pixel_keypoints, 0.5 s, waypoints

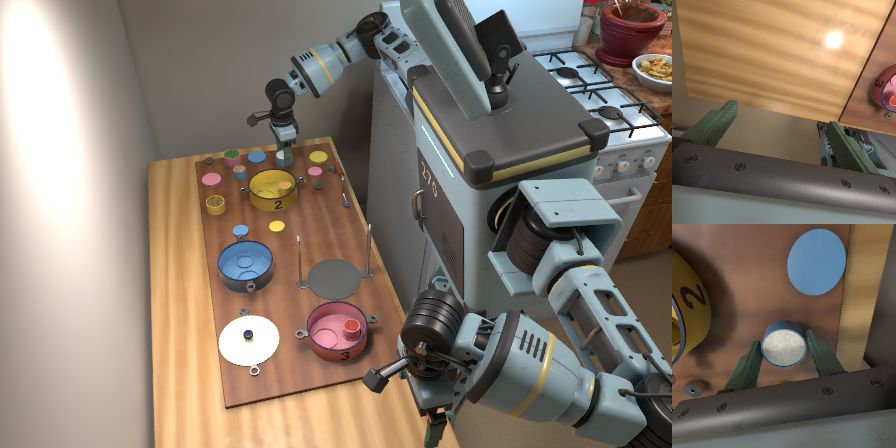R -156 -205 1750, -1 73 68, -38 -63 67, 55. L 128 283 908, 1 72 69, -23 -67 71, 110. Base. Camera 1097, 0 -72 -69

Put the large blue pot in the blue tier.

R445348501452407503445389499 L588704500 B500500500
